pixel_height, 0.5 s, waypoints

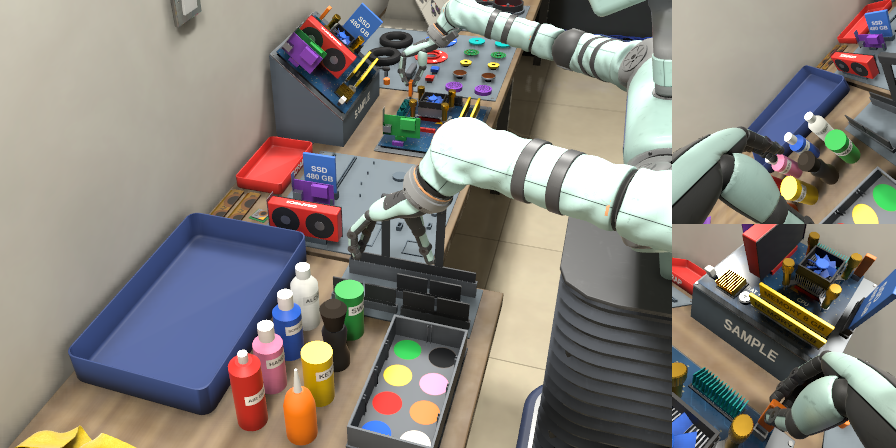R 160 774 1678, -12 95 -30, -96 -3 29, 3, tips 13 32 104, 18 48 105, 3 47 106. L 56 607 771, 6 100 -2, 94 -6 -33, 81, tips 13 10 103, 18 -89 104, 3 -90 105. Base. Camera 841, -2 58 81, 100 4 0

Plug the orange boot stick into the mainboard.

R410084060500500500497t501518492i499488496m501492497 L393252234 B500500500
